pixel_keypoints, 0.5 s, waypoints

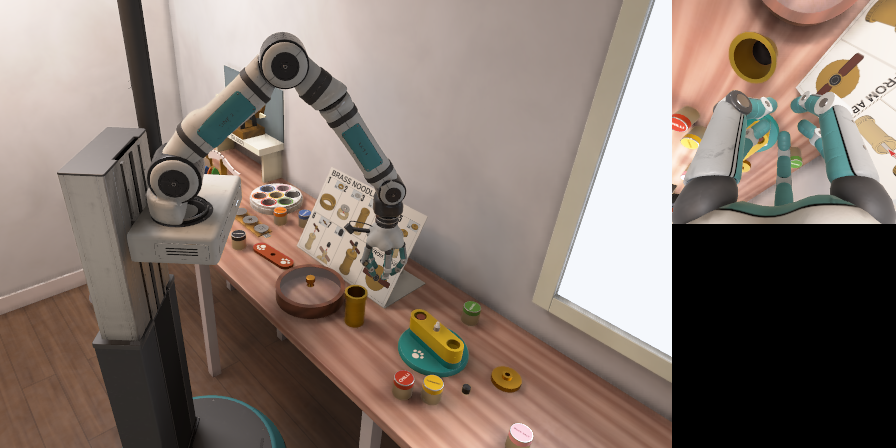R 127 124 1415, -3 85 52, 91 -20 37, 37, tips 0 -27 147, 25 -8 147, 16 21 147, -16 22 147, -25 -8 146. Base. Camera 1004, 4 -85 -52

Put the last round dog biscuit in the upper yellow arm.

R491473574482531567499520575t500500500i500500500m500500500r500500500l500500500 B500500500
